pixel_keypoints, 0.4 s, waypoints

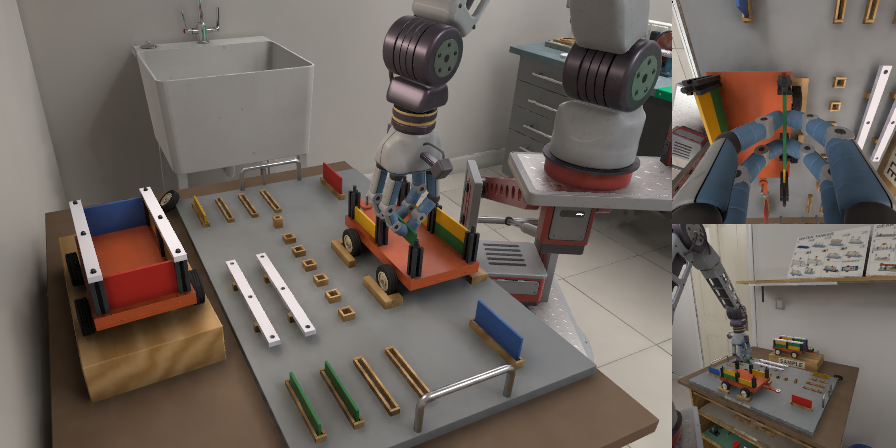R 97 -6 850, -5 84 53, -90 20 -40, 0, tips 18 -6 146, 18 8 146, -18 7 146, -18 -6 146. Base. Camera 546, 1 -87 -48

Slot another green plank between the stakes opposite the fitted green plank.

R572388505570494504556499502t500523486i500467478m500466477r500533478 B500500500
